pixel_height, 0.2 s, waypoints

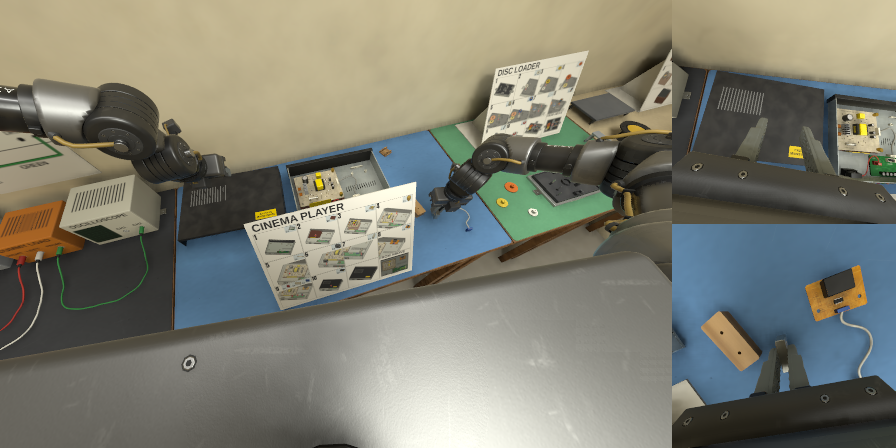R 356 669 423, -1 99 14, 100 0 6, 12. L -323 466 409, -9 82 56, 99 0 16, 46. Base. Camera 701, 0 88 48, 100 0 0

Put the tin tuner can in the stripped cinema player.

R436208036500500500488 B500500500
